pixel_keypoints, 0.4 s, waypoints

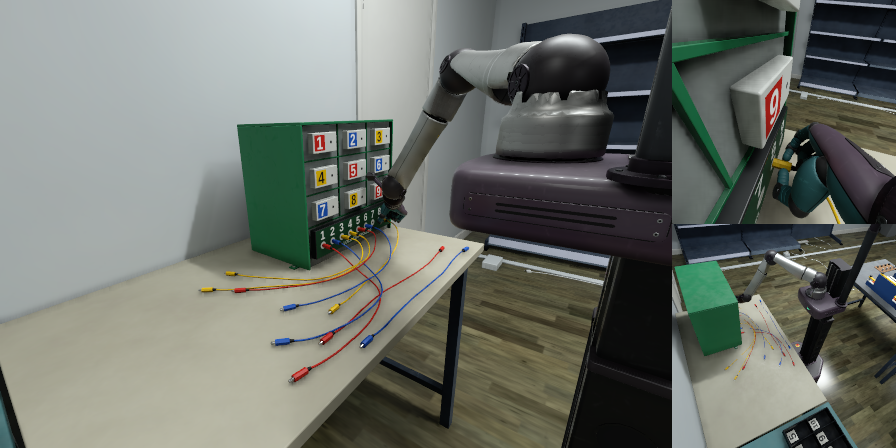R 173 -7 1187, -34 71 61, 67 -28 69, 4, tips 17 33 106, 18 59 108, 7 45 62, -10 43 55, -22 42 50. Base. Camera 418, -3 -95 -31

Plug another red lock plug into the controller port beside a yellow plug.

R560459500543498497548494503t501495501i499506499m500500510r500498507l501498505 B500500500
